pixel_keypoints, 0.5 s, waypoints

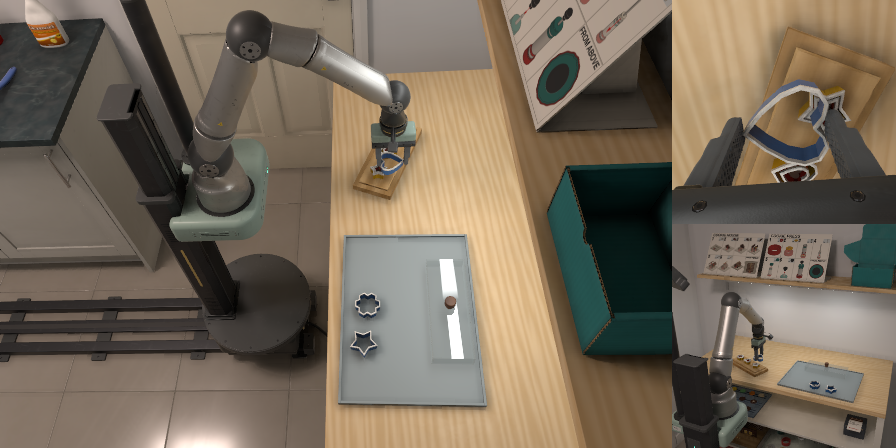R 152 -172 1460, 7 56 82, -100 5 5, 61. Camera 2087, -7 -57 -82

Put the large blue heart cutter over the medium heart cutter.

R553327533565379526541370536
